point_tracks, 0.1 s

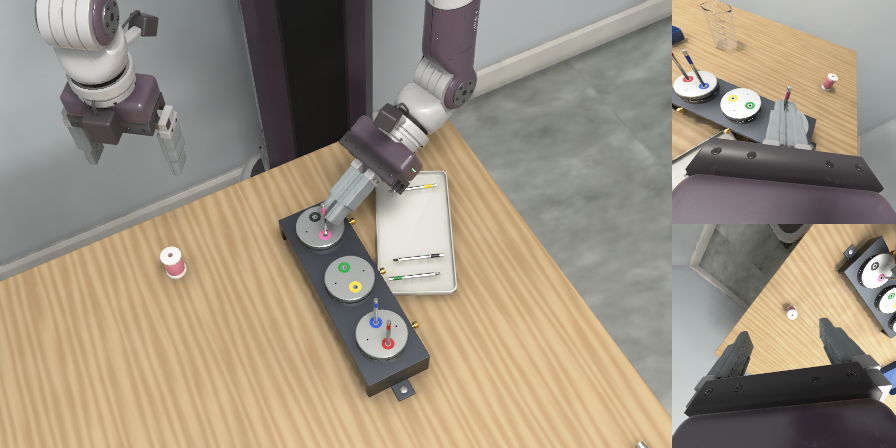R -240 -82 977, 4 54 84, 98 13 -14, 94. L -4 -16 1058, -65 76 5, -68 -60 41, 4. Camera 983, -4 -54 -84
0: (106.4, 85.9, 0.875)
1: (89.6, 148.4, 0.984)
2: (180.1, 159.9, 0.969)
10: (392.0, 140.1, 1.053)
11: (325.5, 205.5, 1.063)
12: (337.9, 216.5, 1.054)

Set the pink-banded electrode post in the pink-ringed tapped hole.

0: (106.3, 86.2, 0.875)
1: (89.5, 148.6, 0.984)
2: (180.0, 160.0, 0.969)
10: (392.0, 142.0, 1.055)
11: (326.7, 208.2, 1.065)
12: (337.2, 217.4, 1.057)
